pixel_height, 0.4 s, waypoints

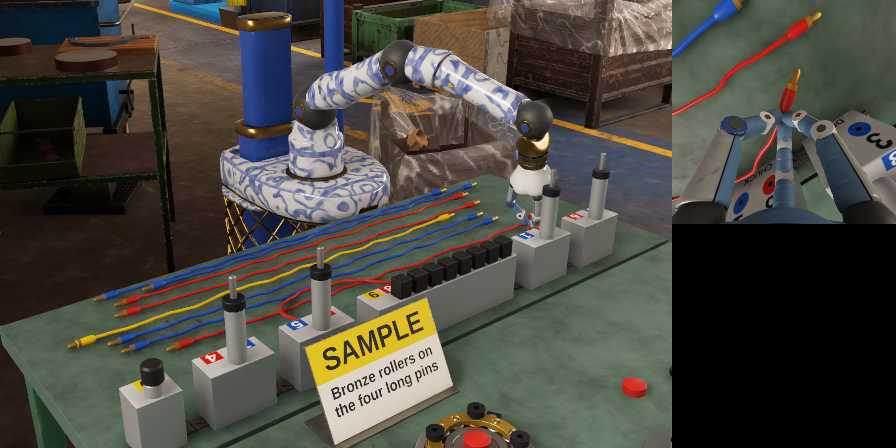R 417 703 1601, 12 97 23, 90 -1 -43, 0, tips 0 -11 146, 4 3 148, -5 3 144. Base. Camera 764, 0 40 91, 100 1 0

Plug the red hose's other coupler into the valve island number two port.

R527218066500509501524t500523486i472484475m524486481 B500500500
